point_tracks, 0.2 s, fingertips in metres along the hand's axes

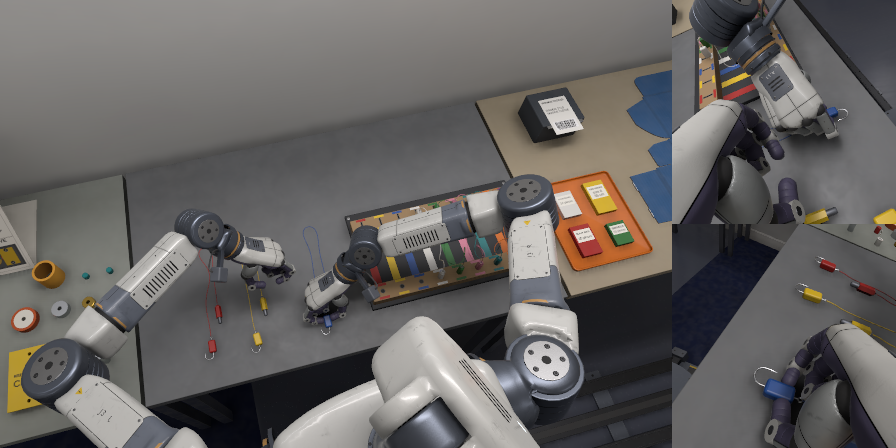R -20 220 1161, 8 72 69, -97 21 -11, 4, tips 18 33 106, 18 60 108, 7 44 65, -10 41 58, -21 40 53. L -138 131 1089, 5 70 71, -96 23 -16, 9, tips 17 -30 106, 17 -65 108, 7 -43 74, -10 -40 66, -21 -39 60. Base. Camera 1936, 0 -45 -89
0: (320.8, 286.4, 1.078)
1: (331.2, 318.8, 1.162)
2: (320.9, 321.3, 1.159)
3 thumb: (0.018, 0.033, 0.106)
4 index: (0.018, 0.060, 0.108)
5 middle: (0.007, 0.044, 0.065)
6 ring: (-0.010, 0.041, 0.058)
7 little: (-0.021, 0.040, 0.053)
10: (261.5, 246.6, 1.003)
11: (263.4, 286.1, 1.086)
12: (276.9, 282.6, 1.091)
13 thumb: (0.017, -0.030, 0.106)
14 index: (0.017, -0.065, 0.108)
15 middle: (0.007, -0.043, 0.074)
16 ring: (-0.010, -0.040, 0.066)
17 little: (-0.021, -0.039, 0.060)
base: (0.000, 0.000, 0.000)

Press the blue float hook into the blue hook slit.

0: (322.3, 279.9, 1.055)
1: (332.4, 313.1, 1.140)
2: (323.0, 315.3, 1.138)
3 thumb: (0.018, 0.035, 0.105)
4 index: (0.018, 0.057, 0.106)
5 middle: (0.007, 0.045, 0.065)
7 little: (-0.021, 0.040, 0.052)
10: (261.5, 246.7, 1.003)
11: (263.3, 286.2, 1.086)
12: (277.1, 282.6, 1.091)
13 thumb: (0.017, -0.029, 0.106)
